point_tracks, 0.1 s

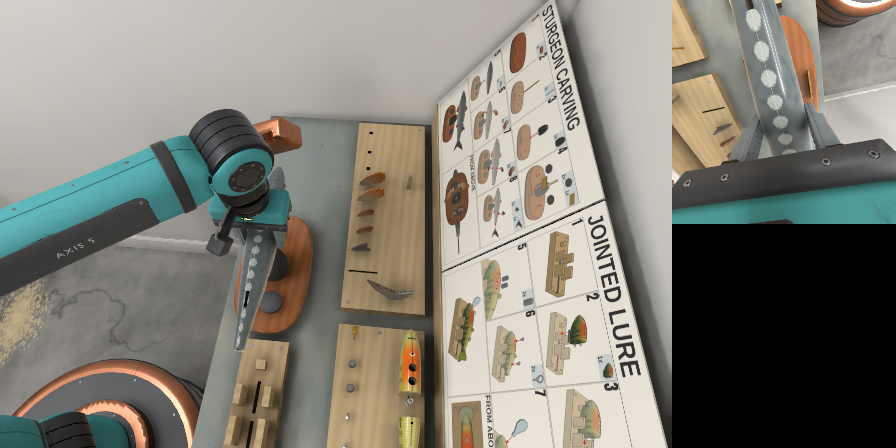R -124 25 713, 2 50 86, -99 -8 7, 52. Base. Camera 1645, -3 -50 -87
0: (247.2, 198.7, 0.609)
1: (282.7, 239.7, 0.711)
2: (240.7, 236.2, 0.716)
base: (0.000, 0.000, 0.000)

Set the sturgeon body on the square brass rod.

0: (248.0, 200.7, 0.615)
1: (280.1, 240.9, 0.717)
2: (244.3, 237.9, 0.721)
